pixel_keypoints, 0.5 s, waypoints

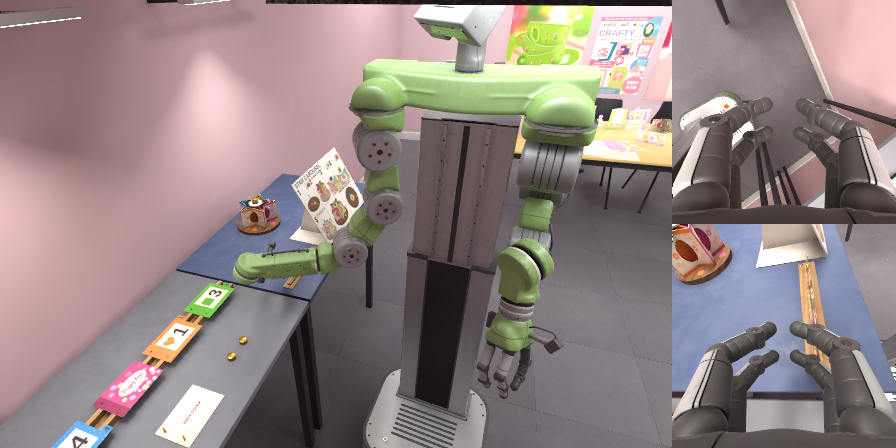R -209 152 1433, 20 8 98, 94 28 -21, 13, tips 18 -15 147, 18 14 147, -18 14 146, -18 -14 147. L 329 317 800, -8 97 24, -78 9 -62, 24, tips 19 20 147, 18 -20 146, -18 -20 146, -18 20 146. Base. Camera 952, -4 -85 -53

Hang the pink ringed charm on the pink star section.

R440591526453566515458568515t500500500i500500500m500500500r500500500 L673654500656742498668728502t500500500i500500500m500500500r500500500 B500500500
